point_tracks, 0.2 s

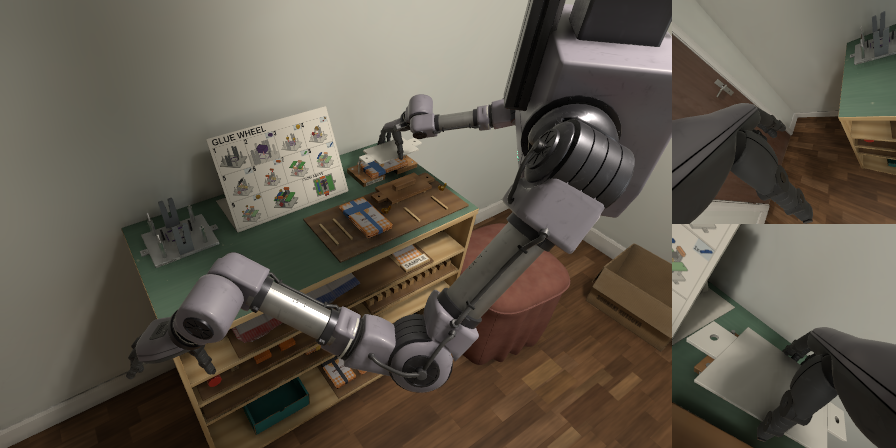R 197 -266 1595, -1 76 65, -54 -55 64, 95, tips 15 -8 124, 26 103 125, 5 101 125, -16 101 122, -38 95 107. L -275 240 787, -1 76 65, 97 18 -19, 96, tips 15 12 123, 26 -105 124, 5 -106 125, -16 -106 122, -40 -102 103. Base. Camera 954, 1 -76 -65
0: (393.2, 117.5, 1.518)
1: (400.3, 155.5, 1.559)
2: (380.5, 141.3, 1.632)
3: (0.015, -0.008, 0.124)
4: (0.026, 0.103, 0.125)
5: (0.005, 0.101, 0.125)
6: (-0.016, 0.101, 0.122)
7: (-0.038, 0.095, 0.107)
10: (161.6, 317.2, 0.708)
11: (208.5, 367.4, 0.775)
12: (149.2, 351.9, 0.798)
13: (0.015, 0.012, 0.123)
14: (0.026, -0.105, 0.124)
15: (0.005, -0.106, 0.125)
16: (-0.016, -0.106, 0.122)
17: (-0.040, -0.102, 0.103)
base: (0.000, 0.000, 0.000)

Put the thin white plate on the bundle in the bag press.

0: (387.3, 115.0, 1.544)
1: (393.1, 151.5, 1.590)
2: (376.4, 139.3, 1.654)
3: (0.015, 0.013, 0.127)
4: (0.025, 0.093, 0.128)
5: (0.005, 0.095, 0.126)
6: (-0.016, 0.097, 0.122)
7: (-0.038, 0.096, 0.107)
10: (161.5, 317.2, 0.708)
11: (208.4, 367.4, 0.775)
12: (149.2, 351.9, 0.798)
